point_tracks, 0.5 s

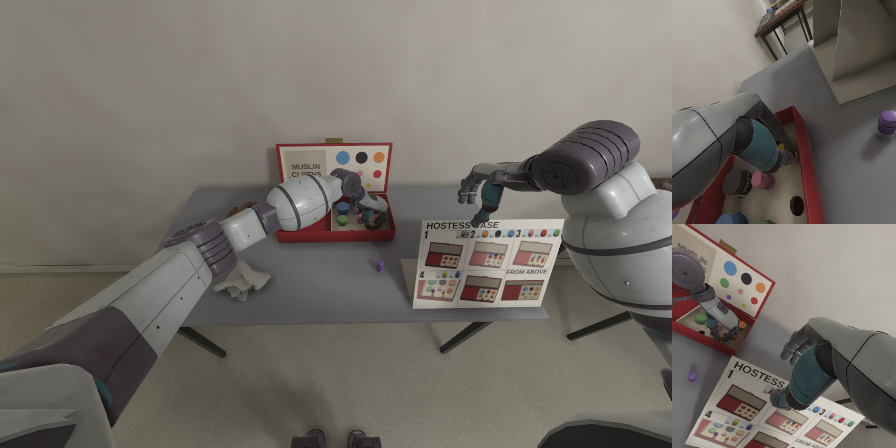R 346 -40 573, 0 65 76, 6 -76 65, 59, tips 21 18 153, 30 98 155, 5 98 155. L 146 4 898, 1 67 74, -96 21 -18, 8, tips 22 -44 153, 30 -73 155, 6 -71 155. Base. Head 0 48. Camera 732, 0 -67 -74
0: (495.7, 168.3, 0.482)
1: (475.6, 219.1, 0.548)
2: (465.4, 196.9, 0.599)
3: (0.021, 0.018, 0.153)
4: (0.030, 0.098, 0.155)
5: (0.005, 0.098, 0.155)
10: (375.3, 201.9, 0.809)
11: (368.3, 224.8, 0.896)
12: (374.7, 223.3, 0.901)
13: (0.022, -0.044, 0.153)
14: (0.030, -0.073, 0.155)
15: (0.006, -0.071, 0.155)
base: (0.000, 0.000, 0.000)
head: (0.000, 0.837)

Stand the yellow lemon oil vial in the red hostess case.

0: (495.7, 168.2, 0.482)
1: (475.6, 219.1, 0.547)
2: (465.4, 196.8, 0.599)
10: (375.2, 202.7, 0.812)
11: (368.2, 225.4, 0.899)
12: (374.6, 224.0, 0.904)
13: (0.022, -0.043, 0.153)
head: (0.002, 0.836)
